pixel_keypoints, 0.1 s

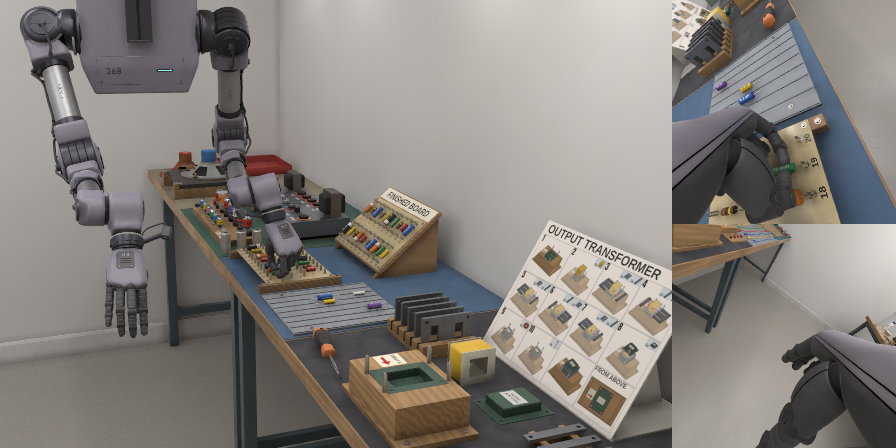R -392 187 1615, -2 96 26, 24 26 -94, 96, tips 15 -12 123, 26 105 124, 5 106 125, -16 106 122, -40 102 103. L -151 130 2100, -13 87 48, -61 -45 65, 0, tips 15 -35 108, 22 -55 109, 5 -45 63, -12 -43 56, -28 -40 50. Base. Camera 1516, 1 -96 -27

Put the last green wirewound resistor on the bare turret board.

R300553500 L445514500438570501444578499t500501500i500498500m500500500r500500500l500500500 B500500500
